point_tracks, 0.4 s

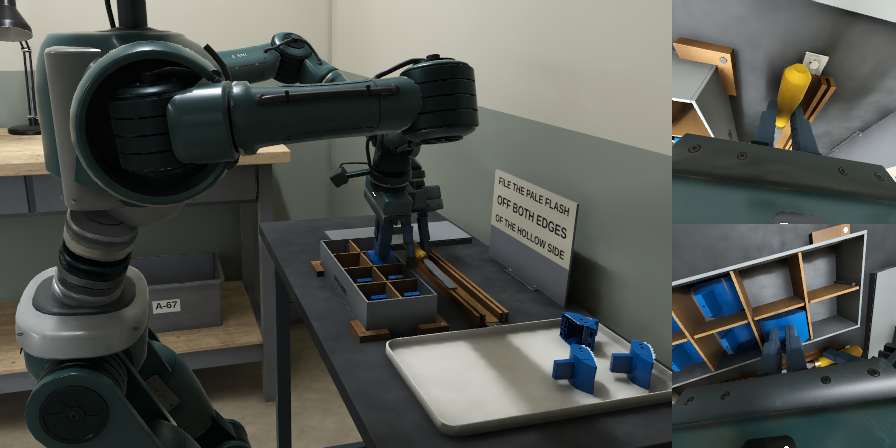R 80 41 1122, -7 87 49, -25 -49 84, 7. L 159 51 1235, 14 99 -6, 97 -12 23, 18. Base. Camera 451, 1 -95 -30
0: (387.8, 184.7, 1.063)
1: (382.9, 250.4, 1.110)
2: (378.2, 242.4, 1.133)
10: (408.2, 188.4, 1.242)
11: (426.6, 248.4, 1.239)
12: (408.0, 251.0, 1.231)
base: (0.000, 0.000, 0.000)

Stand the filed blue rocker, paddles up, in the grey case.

0: (387.1, 204.9, 1.073)
1: (381.7, 268.0, 1.123)
2: (378.3, 261.9, 1.140)
10: (408.2, 190.8, 1.243)
11: (421.9, 251.4, 1.239)
12: (412.2, 252.7, 1.235)
